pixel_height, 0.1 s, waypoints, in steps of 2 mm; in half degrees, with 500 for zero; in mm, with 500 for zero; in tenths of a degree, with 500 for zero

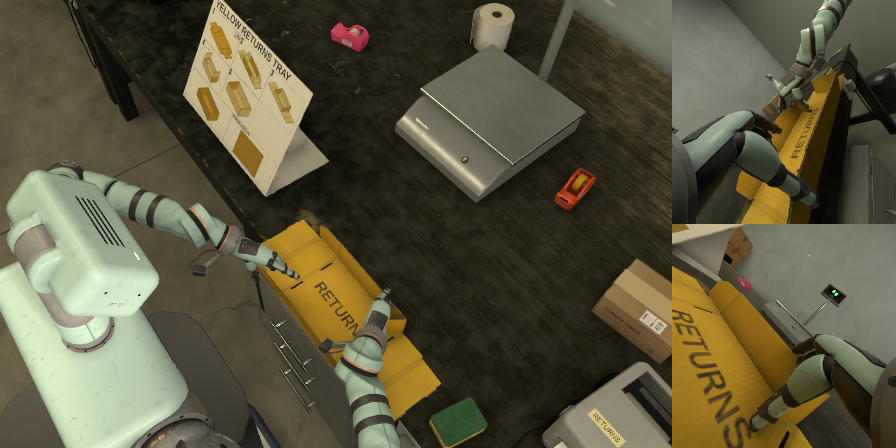R 95 1228 575, 12 89 44, 40 -45 80, 61, tips 13 -11 103, 13 89 104, 5 37 62. L -124 1194 643, 39 91 -15, -90 41 15, 61, tips 12 11 103, 13 -89 104, 5 -37 63. Base. Camera 2062, 0 84 55, 100 0 0

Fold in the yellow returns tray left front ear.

R377315411500499500507t501486493i503485504m499502502 L277272429498495497499t500499500i500500500m500500500 B500499501
